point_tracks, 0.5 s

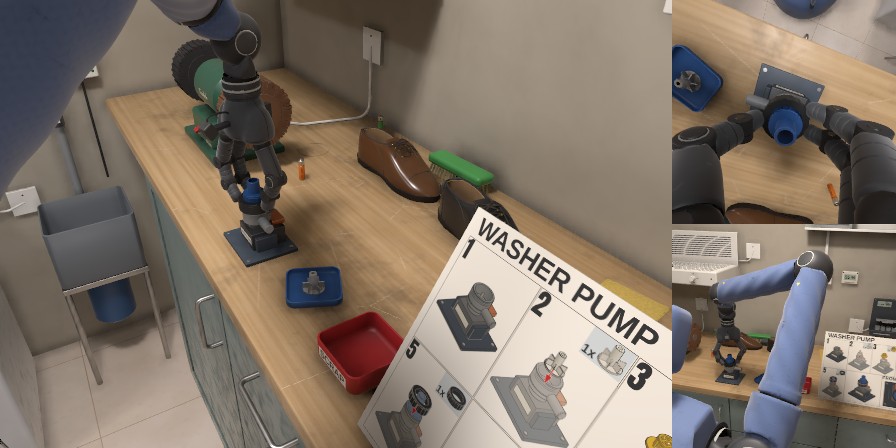R -142 -52 941, 3 85 53, -71 -36 61, 48, tips 0 -35 176, 15 35 178, -15 35 178. Base. Camera 559, -2 -85 -53
0: (245.8, 128.3, 0.878)
1: (265.8, 199.6, 0.921)
2: (241.7, 187.0, 0.962)
3: (0.000, -0.035, 0.176)
4: (0.015, 0.035, 0.178)
5: (-0.015, 0.035, 0.178)
base: (0.000, 0.000, 0.000)

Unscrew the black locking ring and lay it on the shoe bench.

0: (246.3, 127.3, 0.878)
1: (268.9, 190.1, 0.947)
2: (238.5, 193.9, 0.937)
3: (0.000, -0.015, 0.170)
4: (0.015, 0.020, 0.174)
5: (-0.015, 0.019, 0.174)
